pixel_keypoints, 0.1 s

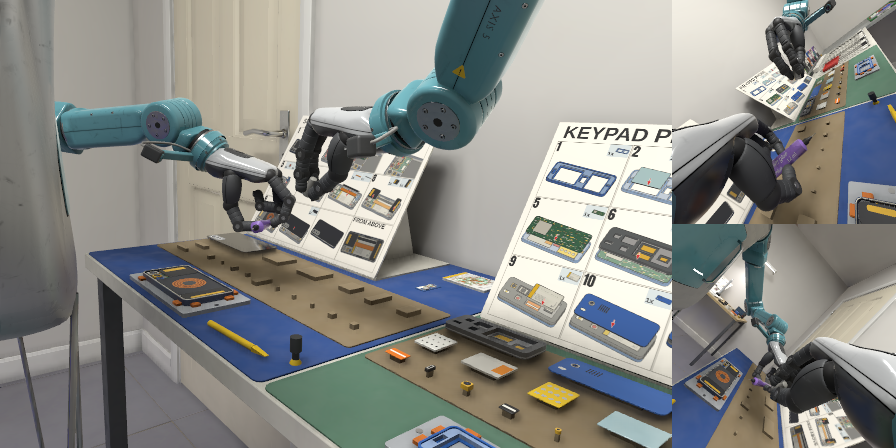R -28 -45 641, -37 70 61, -48 -70 52, 0, tips 16 39 123, 24 54 126, 5 54 125. L -99 11 774, 26 97 6, -95 24 20, 8, tips 18 -30 107, 19 -62 108, 6 -45 63. Base. Camera 252, 4 -98 -19

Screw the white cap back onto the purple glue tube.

R518310524480435527473422520t500508498i499497499m500496498 L411391511426512492439507497t500496498i500507497m500500500
